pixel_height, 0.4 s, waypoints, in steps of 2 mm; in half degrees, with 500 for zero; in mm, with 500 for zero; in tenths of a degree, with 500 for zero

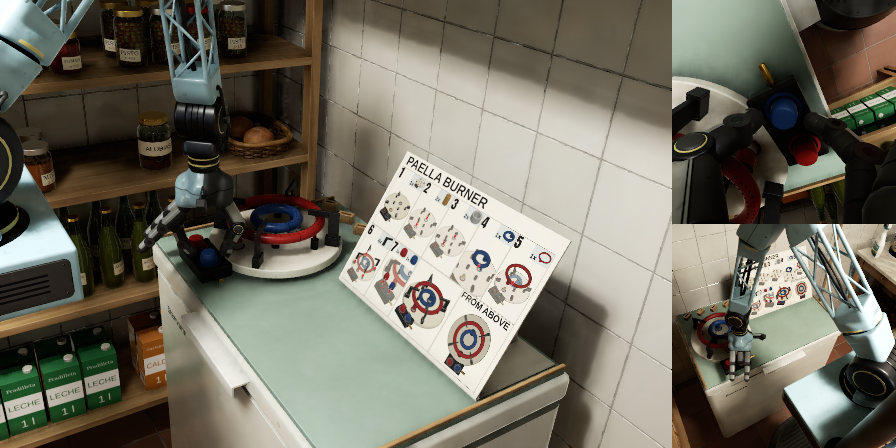R -226 695 1209, 1 100 0, -100 1 -4, 45, tips 0 -35 176, 30 125 157, 0 33 178, -30 125 157. Base. Camera 1623, 2 46 89, 100 -5 0

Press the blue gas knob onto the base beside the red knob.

R209224489501498500525t500488500i500500500m500512500r500500501 B500500500
